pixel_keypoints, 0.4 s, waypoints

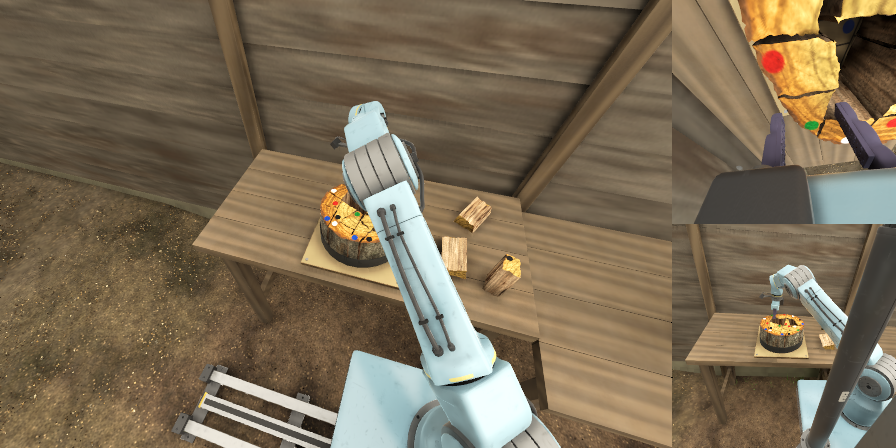R 71 -141 862, -4 60 80, -37 74 -57, 51. Base. Camera 733, 0 -62 -79

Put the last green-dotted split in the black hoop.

R549372425549410440536439430 B500500500
